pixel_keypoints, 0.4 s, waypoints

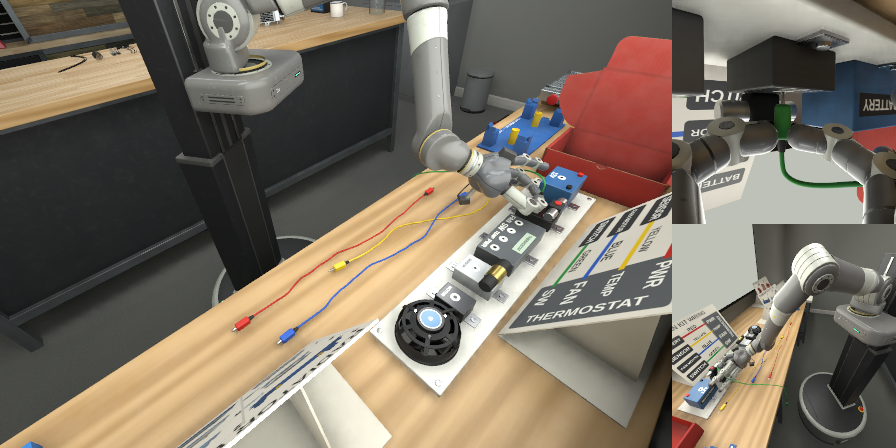R 475 -63 727, 91 40 10, 22 -69 69, 6, tips 0 -17 157, 30 94 176, 0 13 160, -30 94 176. Base. Camera 1356, -5 -74 -67

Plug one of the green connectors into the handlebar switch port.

R656433511701468514698460508t500515492i500501500m500474484r500500501 B500500500
